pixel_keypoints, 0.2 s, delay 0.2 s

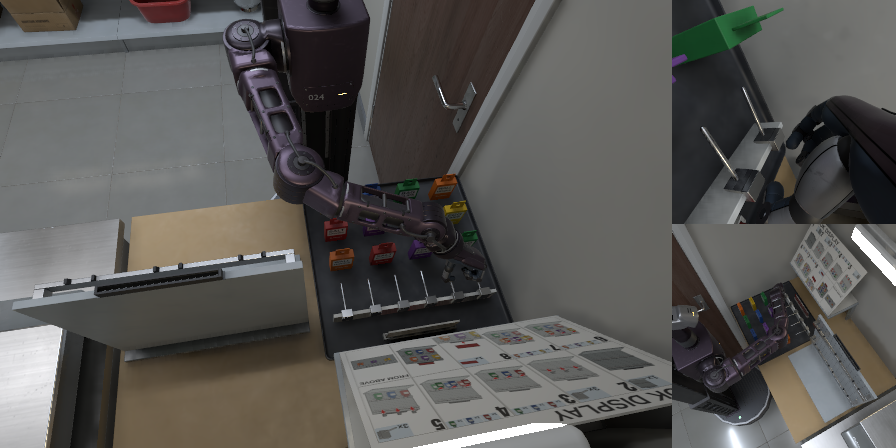R 280 125 848, 6 84 54, 98 -14 11, 21, tips 13 16 91, 14 62 92, 5 37 62, -8 34 55, -18 33 50. Base. Camera 1768, 4 -46 -89

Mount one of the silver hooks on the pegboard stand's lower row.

R629534517614600516628597515t500500500i500500500m500500500r500500500l500500500 B500500500
